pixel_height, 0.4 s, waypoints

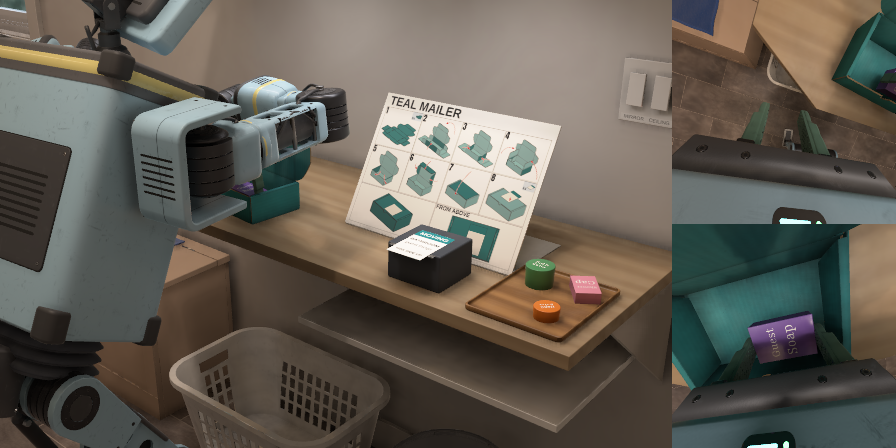R -212 686 1861, 10 99 9, 67 1 -75, 78. L -496 579 1930, 20 94 28, 82 -1 -58, 41. Base. Camera 738, -1 38 92, 100 2 0

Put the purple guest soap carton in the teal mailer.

R247199027500501500497 L123136159501500499500 B500500500
